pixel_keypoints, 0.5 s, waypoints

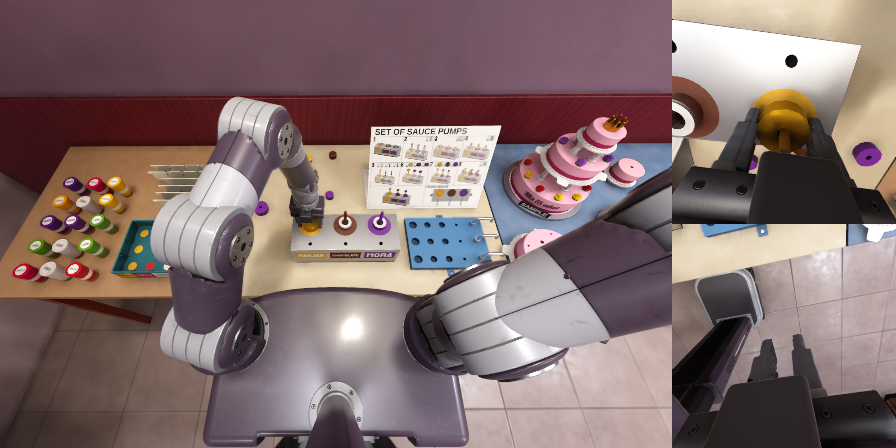R 413 150 566, 0 47 88, 100 -1 0, 21. L -81 -4 860, 0 48 88, -100 -5 3, 53. Base. Head 0 62. Camera 888, 0 -47 -88

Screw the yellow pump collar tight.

R738580500685605500704605500 L470466501460497499487495504
